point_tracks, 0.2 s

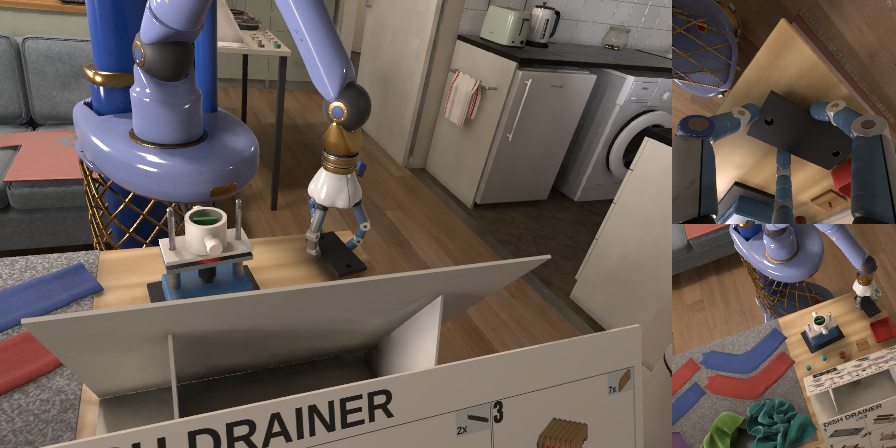R -15 32 836, -13 85 52, 51 50 -70, 62, tips 0 -37 146, 35 20 146, -35 20 146. Base. Camera 1285, 12 -85 -52
0: (335.4, 181.8, 0.774)
1: (316.1, 228.9, 0.865)
2: (338.5, 252.8, 0.808)
3: (0.000, -0.037, 0.146)
4: (0.035, 0.020, 0.146)
5: (-0.035, 0.020, 0.146)
base: (0.000, 0.000, 0.000)

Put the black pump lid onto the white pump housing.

0: (335.7, 179.7, 0.772)
1: (318.3, 229.2, 0.857)
2: (336.7, 248.7, 0.811)
3: (0.000, -0.027, 0.144)
4: (0.021, 0.012, 0.143)
5: (-0.021, 0.012, 0.143)
